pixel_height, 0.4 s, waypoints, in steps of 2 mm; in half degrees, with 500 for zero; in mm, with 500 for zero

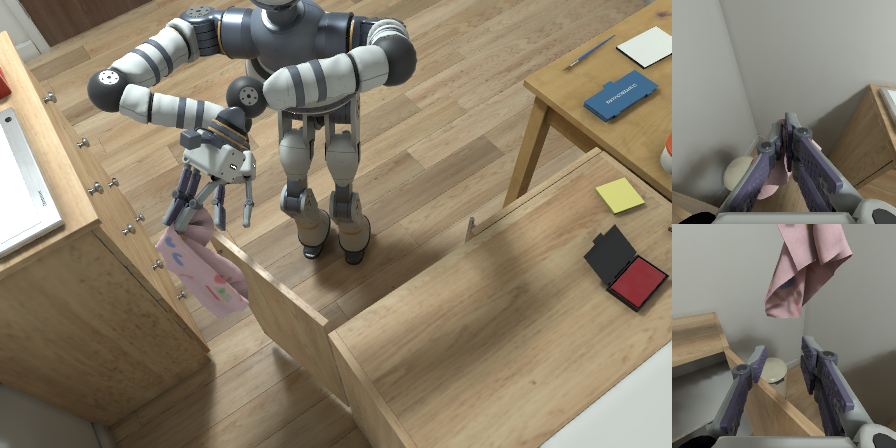R -308 931 609, 0 24 -97, -100 0 -1, 44. L -330 722 477, -54 43 -73, -80 1 60, 3. Camera 1866, -8 84 53, 100 10 0

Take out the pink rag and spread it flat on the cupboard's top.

R232217468500500500500 L180198603488501509501
